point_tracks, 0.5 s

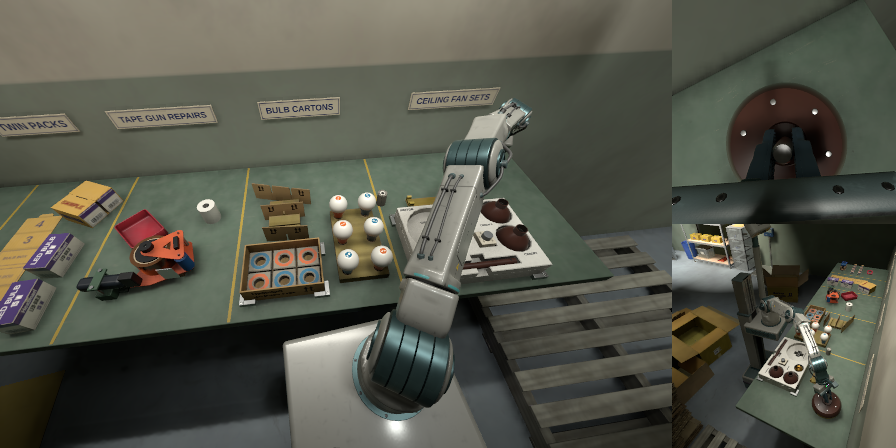R 521 -249 935, 11 25 96, 96 21 -16, 17. Base. Camera 668, 0 -62 -79
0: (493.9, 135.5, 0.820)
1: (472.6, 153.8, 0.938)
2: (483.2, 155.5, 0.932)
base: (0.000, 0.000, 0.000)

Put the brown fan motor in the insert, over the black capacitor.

0: (503.5, 119.4, 0.743)
1: (480.5, 141.8, 0.860)
2: (487.1, 142.6, 0.857)
